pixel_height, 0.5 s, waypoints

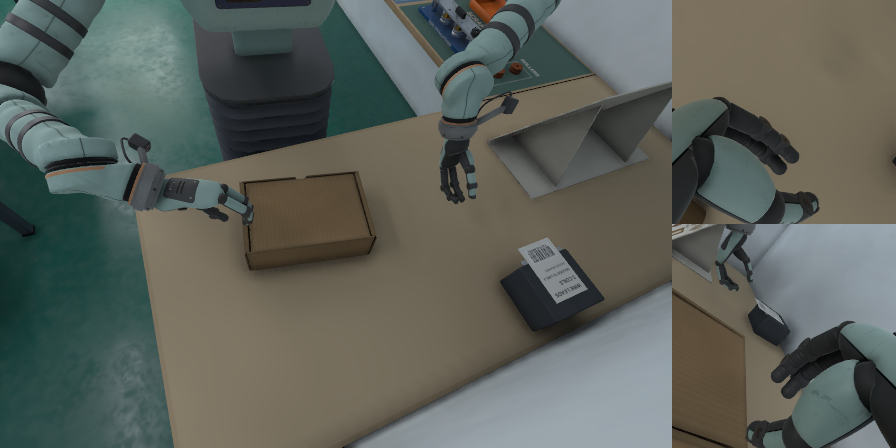R -111 478 281, 44 90 5, 90 -43 -12, 32, tips 13 16 104, 18 63 106, 3 59 105. L 299 506 370, 33 42 -85, 15 -91 -39, 26, tips 13 -20 104, 18 -58 106, 4 -59 105. Base. Camera 628, 9 86 50, 99 -10 0

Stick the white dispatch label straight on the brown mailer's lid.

R229213155488488501484t500507500i500489500m500491500 L512221095488496496501t500500500i500500500m500500500 B500500500
